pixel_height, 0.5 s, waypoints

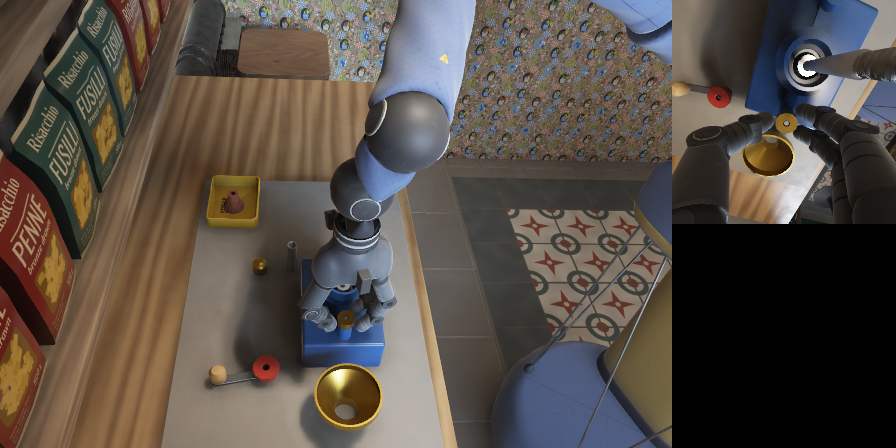R 62 710 489, 0 100 0, 95 0 32, 25, tips 0 -24 176, 15 24 178, -15 23 178. Camera 843, 5 72 69, 100 -7 0

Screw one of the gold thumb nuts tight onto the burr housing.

R344317132500467500476t500525490i500479494m500480493
